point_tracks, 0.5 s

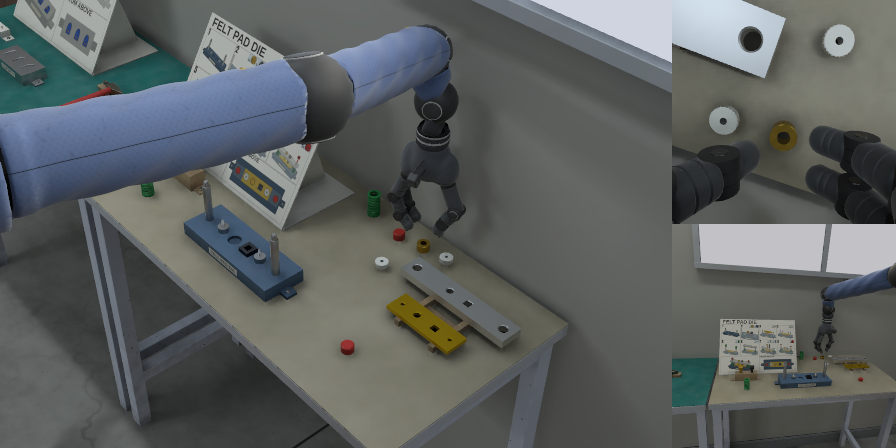R 168 -5 1841, -2 79 62, -85 -34 41, 33, tips 0 -28 177, 15 27 178, -15 27 178. Base. Camera 1221, 0 -78 -63
0: (428.9, 168.2, 1.767)
1: (436.6, 225.1, 1.830)
2: (411.8, 215.7, 1.851)
3: (0.000, -0.028, 0.177)
4: (0.015, 0.027, 0.178)
5: (-0.015, 0.027, 0.178)
base: (0.000, 0.000, 0.000)

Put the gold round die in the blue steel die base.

0: (430.0, 173.8, 1.774)
1: (438.4, 230.2, 1.836)
2: (414.2, 220.5, 1.860)
3: (0.000, -0.028, 0.176)
4: (0.015, 0.026, 0.178)
5: (-0.015, 0.026, 0.178)
